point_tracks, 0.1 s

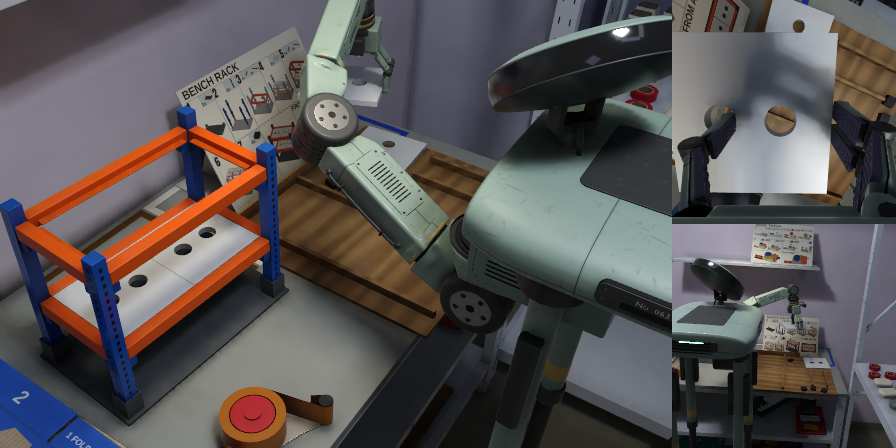R 53 -304 1572, 5 66 75, 98 12 -17, 98. Base. Camera 1043, 2 -78 -63
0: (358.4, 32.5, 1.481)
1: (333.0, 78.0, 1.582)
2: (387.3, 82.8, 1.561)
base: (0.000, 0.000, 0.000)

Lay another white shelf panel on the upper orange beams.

0: (341.6, 25.4, 1.431)
1: (320.4, 73.4, 1.532)
2: (372.4, 74.6, 1.516)
